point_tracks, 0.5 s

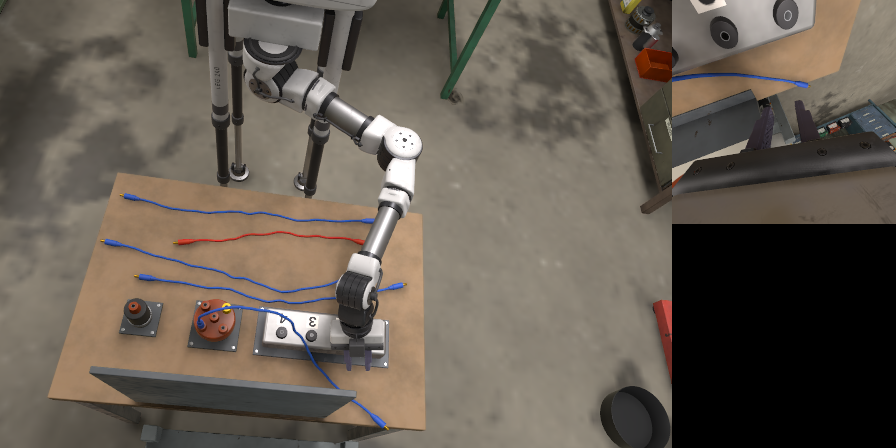R 50 314 1112, 5 81 58, 100 -2 -6, 31. Base. Camera 1256, 16 -44 -88
0: (355.8, 326.1, 1.042)
1: (346.0, 363.1, 1.114)
2: (368.7, 363.1, 1.110)
base: (0.000, 0.000, 0.000)

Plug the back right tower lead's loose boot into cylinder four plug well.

0: (363.7, 365.4, 1.084)
1: (369.3, 409.8, 1.128)
2: (387.1, 397.1, 1.144)
